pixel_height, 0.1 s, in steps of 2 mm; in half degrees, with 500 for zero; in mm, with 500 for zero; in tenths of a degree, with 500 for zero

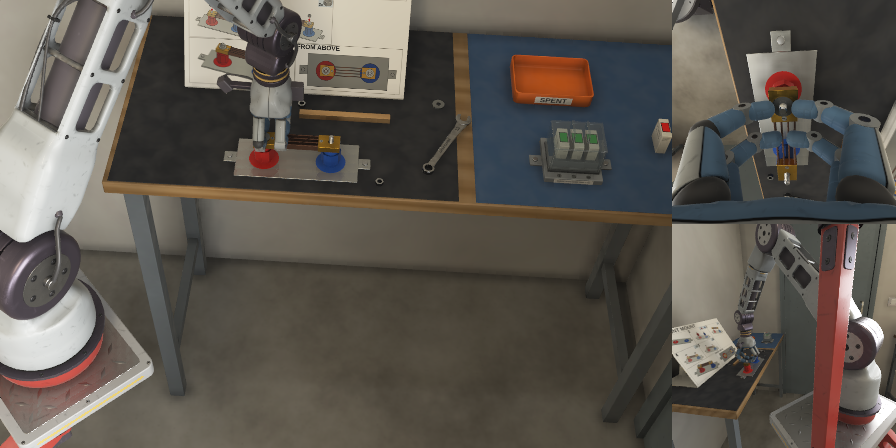R -75 1188 1126, 0 100 0, 8 0 100, 16, tips 18 -16 131, 18 16 130, -18 10 128, -18 -10 128. Base. Camera 2095, 2 78 62, 100 -3 0

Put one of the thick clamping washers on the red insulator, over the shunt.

R273138454500500500504t500497500i500503500m500505501r500495501 B500500500
